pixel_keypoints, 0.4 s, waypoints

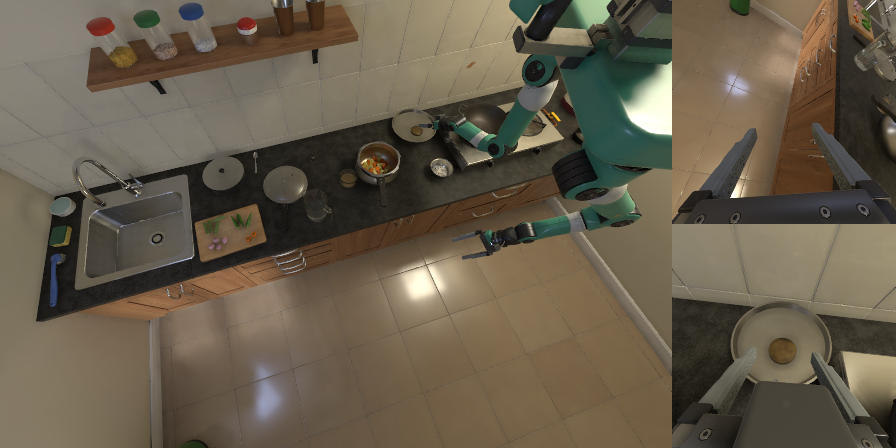R 501 -548 1423, -23 -36 90, 95 -29 13, 80. L 536 105 1127, -65 30 70, -51 -85 -11, 80. Base. Camera 1389, 0 -41 -91

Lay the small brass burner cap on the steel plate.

R605349493583351492600344492 L652524500617520500628549500 B500500500
